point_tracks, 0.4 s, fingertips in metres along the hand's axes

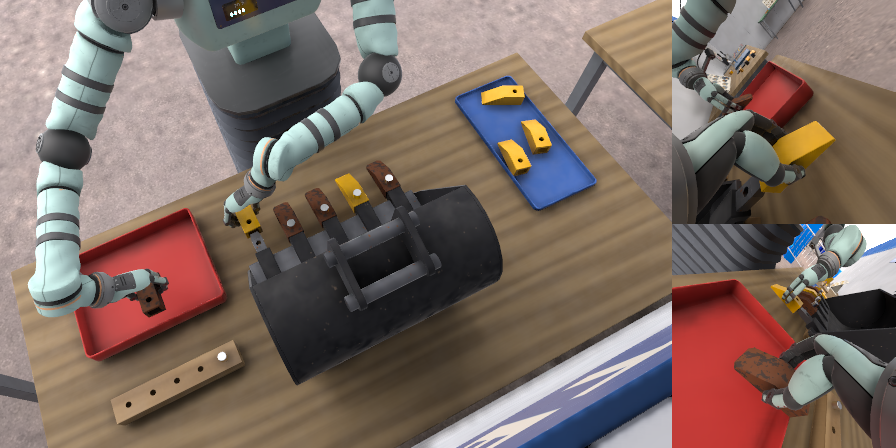R -386 140 1032, 4 44 90, 89 -42 16, 33, tips 13 15 105, 21 60 106, 6 60 105. L -203 -19 1119, 5 43 90, 89 -42 16, 33, tips 13 -16 105, 18 -61 105, 3 -61 106. Base. Camera 1051, -4 -44 -90
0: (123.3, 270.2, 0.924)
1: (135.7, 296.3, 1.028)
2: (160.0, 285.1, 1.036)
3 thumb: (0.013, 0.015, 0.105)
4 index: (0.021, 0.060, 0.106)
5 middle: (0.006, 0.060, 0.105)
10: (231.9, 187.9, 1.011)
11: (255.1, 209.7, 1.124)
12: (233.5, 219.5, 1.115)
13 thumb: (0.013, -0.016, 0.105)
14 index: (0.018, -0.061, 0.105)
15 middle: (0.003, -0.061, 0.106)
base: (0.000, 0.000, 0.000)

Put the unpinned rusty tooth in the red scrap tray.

0: (131.1, 276.4, 0.956)
1: (145.6, 299.7, 1.061)
2: (162.6, 291.8, 1.067)
3 thumb: (0.014, 0.037, 0.100)
4 index: (0.019, 0.048, 0.103)
5 middle: (0.005, 0.050, 0.102)
10: (232.2, 188.8, 1.007)
11: (252.9, 212.6, 1.117)
12: (237.1, 219.6, 1.111)
13 thumb: (0.014, -0.037, 0.099)
14 index: (0.017, -0.047, 0.102)
15 middle: (0.004, -0.053, 0.103)
